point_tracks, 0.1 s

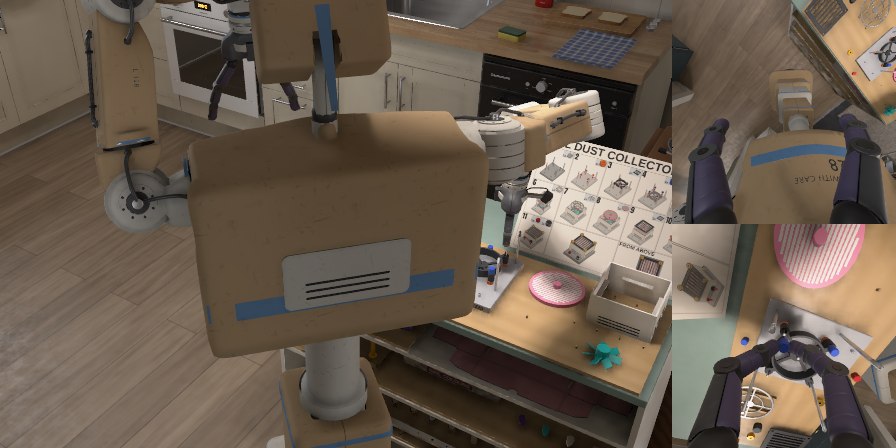R 403 33 1784, 2 83 56, -26 55 -80, 8, tips 0 -13 146, 0 12 147. L -147 -208 1356, 2 83 56, 97 -14 18, 126, tips 0 75 146, 0 -74 147. Base. Camera 1148, -2 -83 -56
0: (511.8, 193.8, 1.717)
1: (506.6, 233.7, 1.796)
2: (505.6, 240.5, 1.773)
3: (0.000, -0.013, 0.146)
4: (0.000, 0.012, 0.147)
10: (247.2, 42.6, 1.289)
11: (292.8, 102.4, 1.369)
12: (211.8, 111.7, 1.343)
13: (0.000, 0.075, 0.146)
14: (0.000, -0.074, 0.147)
base: (0.000, 0.000, 0.000)

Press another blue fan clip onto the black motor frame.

0: (512.0, 193.8, 1.717)
1: (506.5, 234.6, 1.792)
2: (505.8, 239.3, 1.776)
3: (0.000, -0.007, 0.144)
4: (0.000, 0.004, 0.143)
10: (247.3, 42.6, 1.289)
11: (293.0, 102.4, 1.369)
12: (212.0, 111.8, 1.343)
